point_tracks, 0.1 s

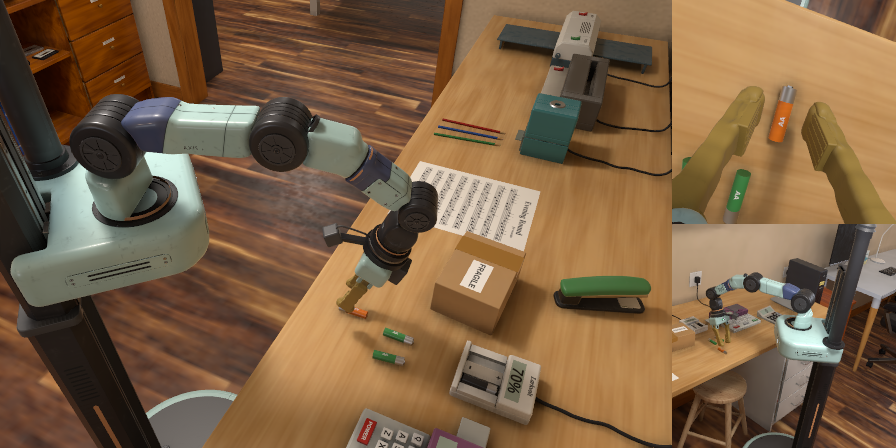R 27 113 854, -37 60 70, 36 -60 71, 30. Camera 703, 0 -75 -66
0: (383.2, 250.1, 0.770)
1: (346.0, 302.5, 0.837)
2: (356.3, 281.2, 0.872)

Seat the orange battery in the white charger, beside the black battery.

0: (382.2, 253.6, 0.772)
1: (344.5, 303.7, 0.841)
2: (355.7, 282.5, 0.876)
